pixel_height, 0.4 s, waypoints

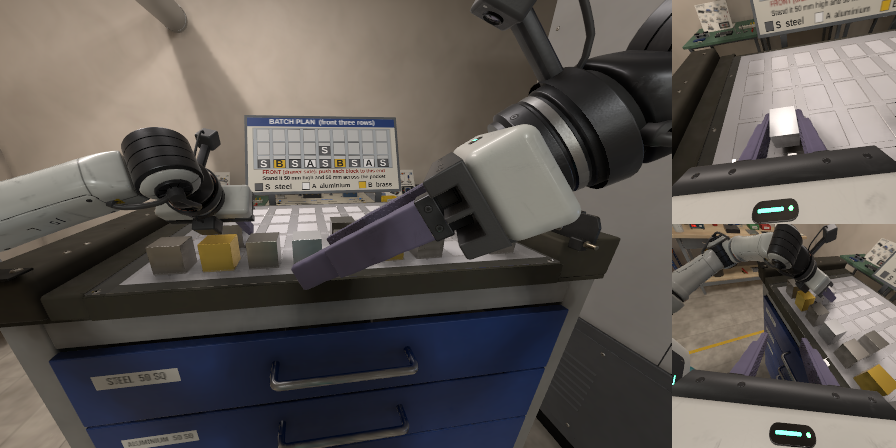R -9 104 205, -75 57 33, 40 0 92, 60. L -215 171 464, -11 58 80, 99 0 13, 42. Base. Head 2 19. Camera 447, 0 33 95, 100 0 0

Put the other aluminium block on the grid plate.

R327254344 L231197344500500500490 B500500500 E500500
